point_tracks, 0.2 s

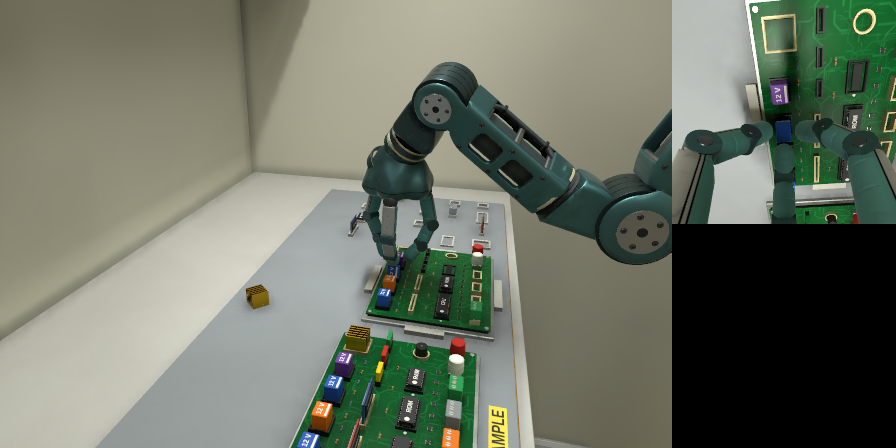R 87 41 739, 1 92 38, 64 29 -72, 19, tips 0 -21 152, 18 11 153, -10 6 152. Base. Camera 388, 0 -92 -38
0: (397.5, 172.4, 0.693)
1: (384.8, 246.8, 0.753)
2: (404.1, 255.6, 0.725)
3: (0.000, -0.021, 0.152)
4: (0.018, 0.011, 0.153)
5: (-0.010, 0.006, 0.152)
base: (0.000, 0.000, 0.000)

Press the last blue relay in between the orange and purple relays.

0: (397.4, 172.6, 0.693)
1: (385.3, 247.2, 0.752)
2: (403.6, 255.6, 0.726)
3: (0.000, -0.021, 0.153)
4: (0.019, 0.011, 0.153)
5: (-0.006, 0.004, 0.153)
